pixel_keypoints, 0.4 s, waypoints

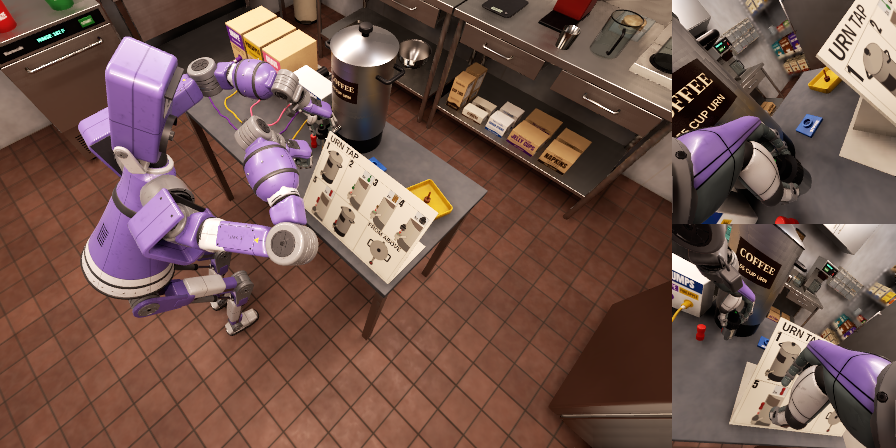R -111 -170 1016, 0 50 87, 91 -37 21, 20, tips 15 22 124, 15 71 125, 7 44 74, -10 40 66. L -50 -328 1195, -1 49 87, -98 15 -10, 36, tips 16 -21 124, 24 -72 125, 6 -72 125, -10 -41 60. Base. Camera 1872, 0 -50 -87

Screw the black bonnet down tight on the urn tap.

R458372500t500500500i500500500m500500500r500500500 L484320501480357507490364493t499486497i499507499m500508498r500499497
